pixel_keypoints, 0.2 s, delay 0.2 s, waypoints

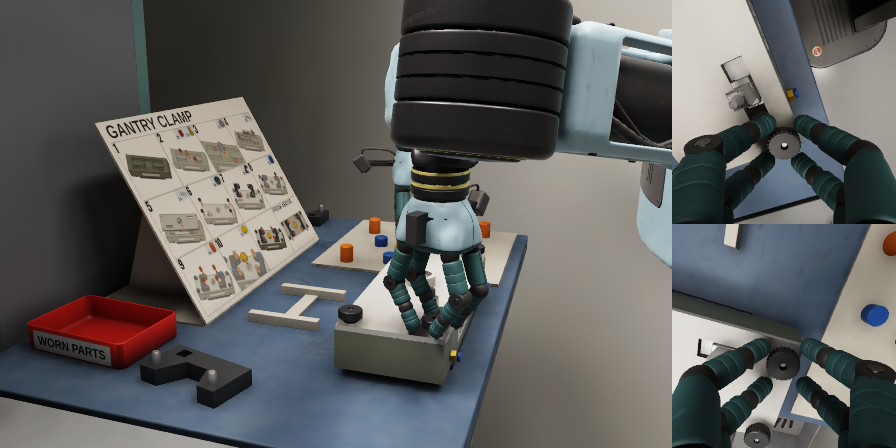R 117 20 1039, 1 97 26, 4 -26 96, 23, tips 19 -18 131, 19 21 131, -19 18 131, -19 -18 131. L 107 100 744, 0 97 26, 75 17 -64, 13, tips 18 15 131, 19 -14 131, -19 -16 132, -19 14 131. Base. Camera 370, 0 -96 -26

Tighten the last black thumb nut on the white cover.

R575399500578520511567514490t500509497i500486496m500487496r500513496 L602475500613634520581639479t500499500i500500500m500500500r500500500 B500500500
